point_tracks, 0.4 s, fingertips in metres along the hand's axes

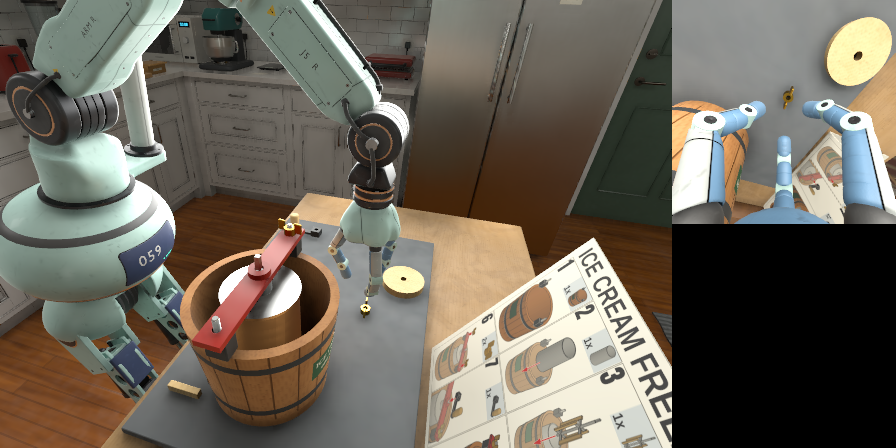R 50 91 612, -3 85 53, 94 21 -28, 48, tips 0 -32 147, 28 16 147, -27 16 146. Base. Camera 499, 2 -85 -53
0: (369.9, 216.0, 0.548)
1: (345.3, 270.3, 0.621)
2: (382.9, 280.2, 0.602)
3 thumb: (0.000, -0.032, 0.147)
4 index: (0.028, 0.016, 0.147)
5 middle: (-0.027, 0.016, 0.146)
base: (0.000, 0.000, 0.000)

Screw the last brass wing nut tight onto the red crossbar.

0: (370.3, 231.9, 0.565)
1: (345.9, 285.2, 0.633)
2: (384.1, 291.0, 0.623)
5 middle: (-0.028, 0.016, 0.146)
